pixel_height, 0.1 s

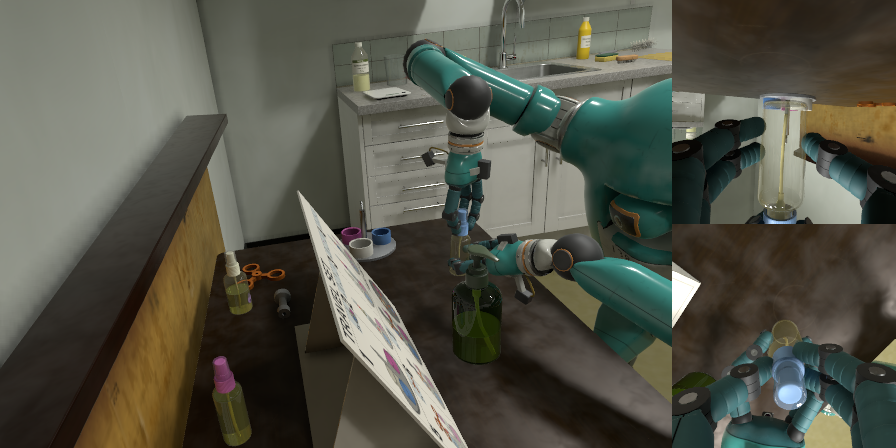R 191 383 835, -5 100 7, 63 -2 78, 14, tips 0 -15 144, 12 15 145, -12 17 146. L 196 454 833, -54 35 77, -82 -1 -57, 28, tips 0 23 144, 12 -22 146, -12 -23 147. Base. Camera 527, -4 39 92, 99 11 0

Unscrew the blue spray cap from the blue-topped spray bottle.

R460223145503446496486t500528484i500478490m500474489 L462258074500500500485t500471487i500525490m500528487
